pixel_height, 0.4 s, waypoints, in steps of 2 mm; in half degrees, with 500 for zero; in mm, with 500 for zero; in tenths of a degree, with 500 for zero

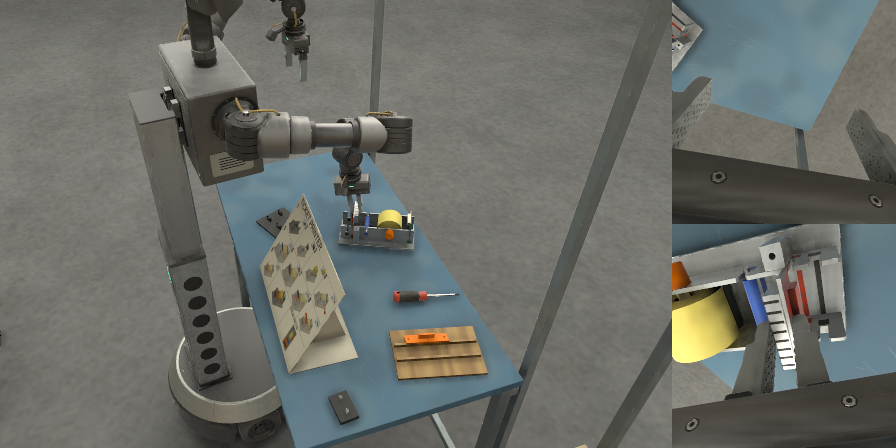R 71 1159 1455, 16 99 -2, -98 16 11, 16. L -123 792 1700, 0 100 0, -43 0 91, 110. Base. Camera 2124, 0 64 76, 100 0 0

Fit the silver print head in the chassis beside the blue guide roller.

R355209481500501501491 L295069666 B500500500
